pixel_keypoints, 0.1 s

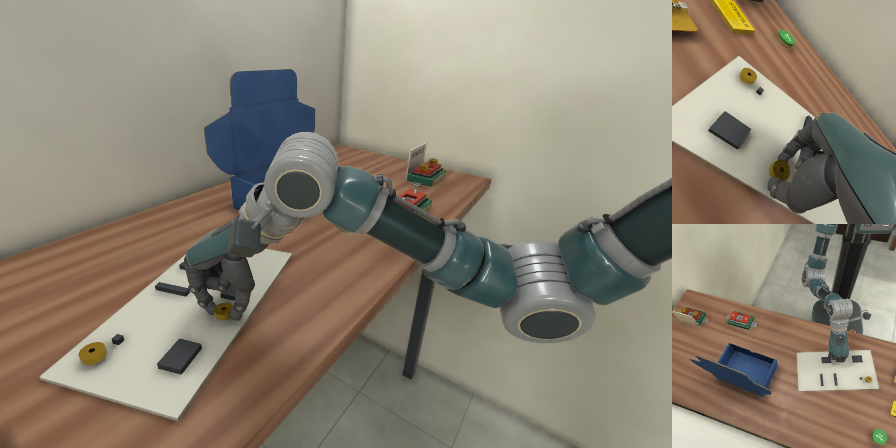R -148 111 475, -5 88 46, -97 -15 19, 9, tips 16 30 124, 15 64 126, 6 44 71, -10 40 63, -21 39 57. Base. Camera 345, 5 -89 -46

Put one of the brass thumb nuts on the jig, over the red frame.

R377501495395624497381619494t501511497i502486496m500500497r500500497l501501498 B500500500
